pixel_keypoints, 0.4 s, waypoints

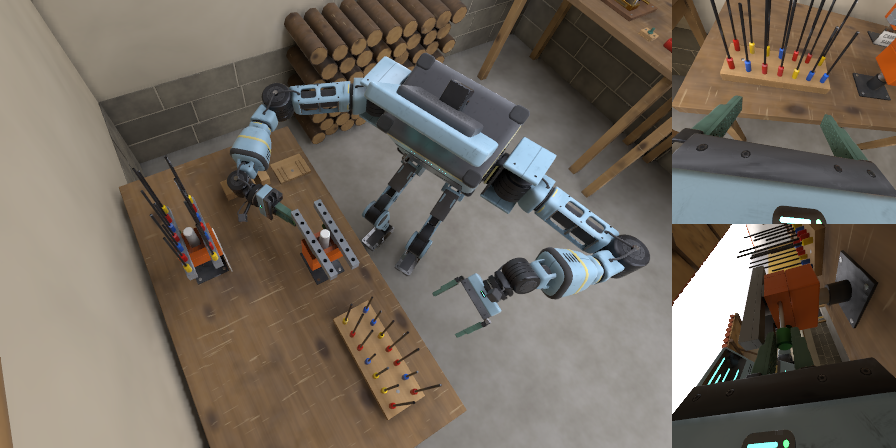R -126 -14 1106, 82 53 -23, -6 47 88, 21. L 306 242 1008, -79 53 31, -39 -82 41, 110. Base. Camera 1876, 7 -46 -88

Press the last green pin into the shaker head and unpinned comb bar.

R428468493460497502459501486 L651600500 B500500500
